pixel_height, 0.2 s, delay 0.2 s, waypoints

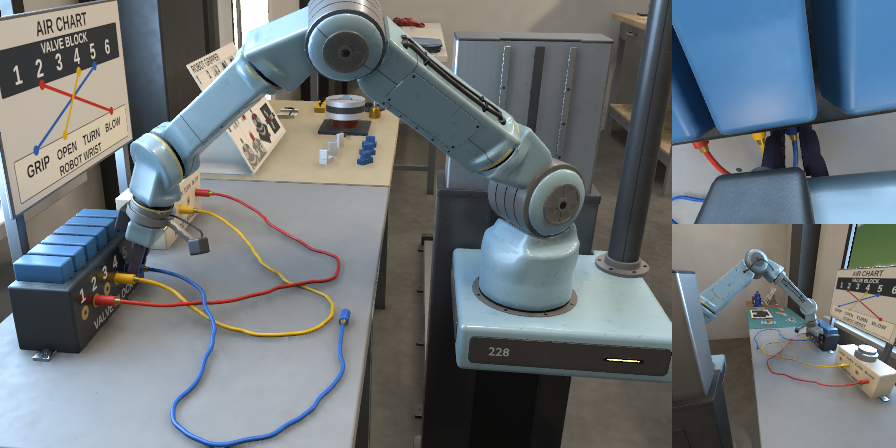R -313 467 972, -34 94 4, 11 0 99, 13. Camera 524, 0 38 93, 100 0 0

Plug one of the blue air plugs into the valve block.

R136264059500500500509
